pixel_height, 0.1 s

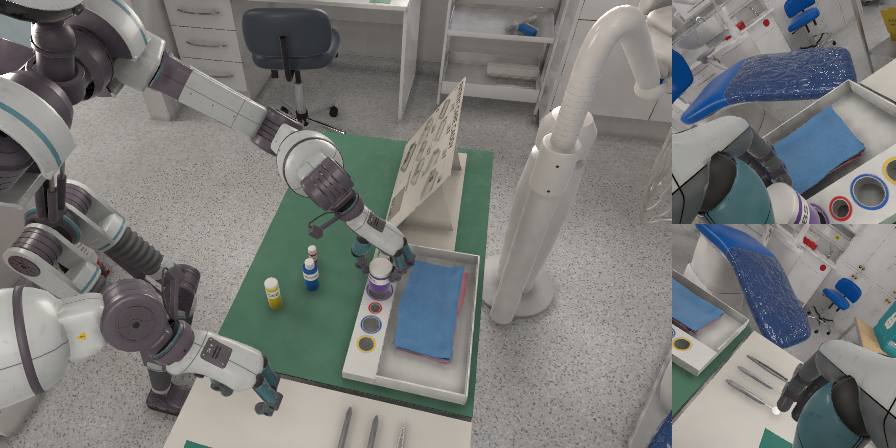R -186 785 367, -1 100 0, 96 1 -26, 45, tips 21 25 153, 30 91 154, 6 91 155. L 60 889 695, 1 100 1, -97 1 26, 44, tips 22 -24 153, 30 -87 154, 5 -89 154. Base. Camera 999, -3 73 69, 100 4 0

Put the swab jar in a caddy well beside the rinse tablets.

R244391214500500500501t500500500i500500501 L380270108500500500485t501489498i500507499m500504499 B500500500
